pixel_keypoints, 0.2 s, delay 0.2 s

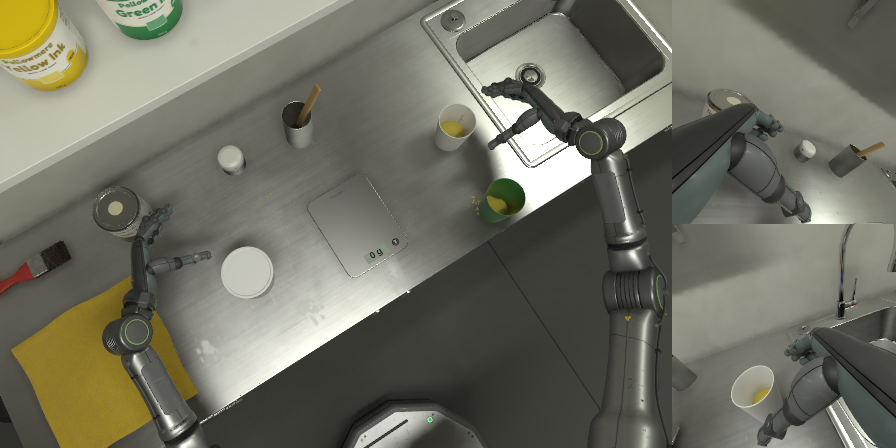R 361 -249 1223, -74 17 64, -2 -97 23, 114, tips 17 -12 147, 25 124 148, 4 125 149, -15 125 145, -34 123 122. L -332 20 1157, 67 -49 55, 67 73 -17, 114, tips 18 13 147, 25 -124 148, 5 -125 149, -15 -125 145, -33 -119 124. Camera 1267, 0 -23 -97

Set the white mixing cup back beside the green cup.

R734296457682365459676283460t500501500i500500500m500500500r500500500l501500500 L301555500367543501332481500t500500500i500500500m500500500r500500500l499496498
